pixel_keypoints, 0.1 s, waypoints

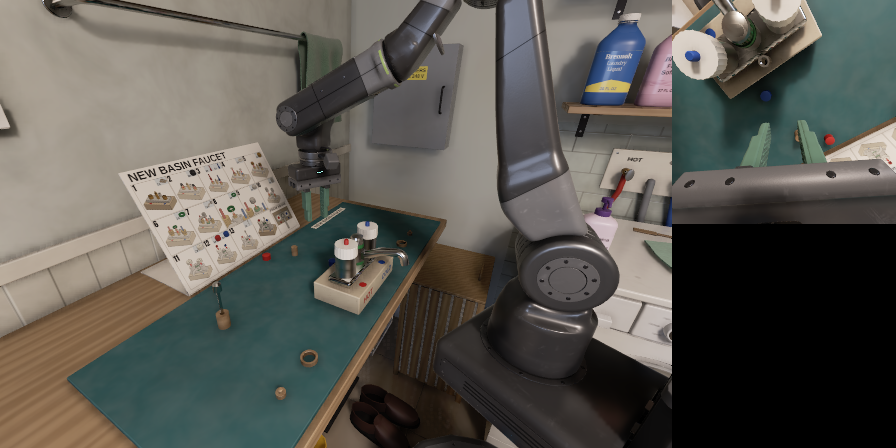R -47 -24 729, 1 91 42, -85 23 -48, 32. Base. Camera 441, 0 -91 -42

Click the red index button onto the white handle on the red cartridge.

R449422534461489535443498528 B500500500
